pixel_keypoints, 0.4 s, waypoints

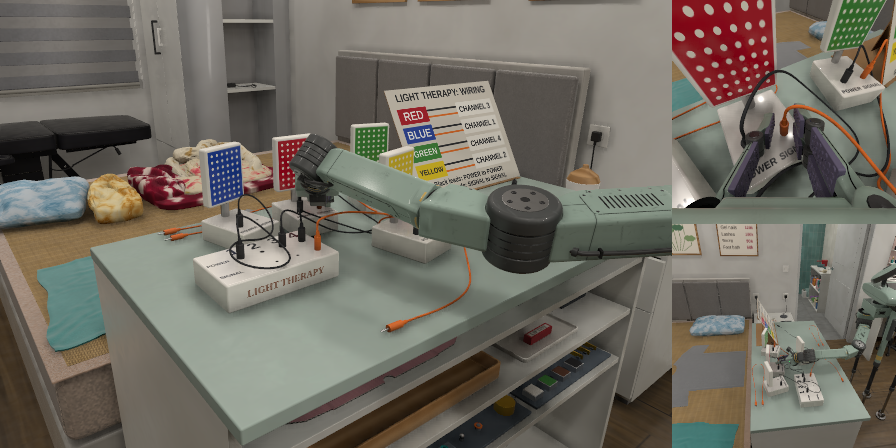R -37 -62 1144, -1 19 98, 100 -3 1, 24. Base. Camera 1272, 1 -93 -36

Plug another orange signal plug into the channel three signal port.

R479414444472443450493442448 B500500500
